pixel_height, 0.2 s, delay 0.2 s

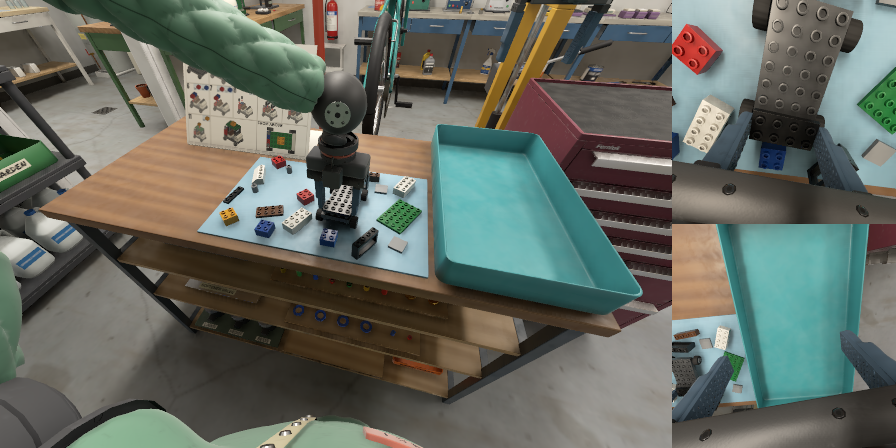R 376 119 555, 0 100 0, 99 0 -11, 110. L 3 358 400, 0 100 -1, 95 0 -30, 63. Camera 416, 0 72 69, 100 0 0

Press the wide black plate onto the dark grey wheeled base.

R535054297500500500500 L337204059501500500490
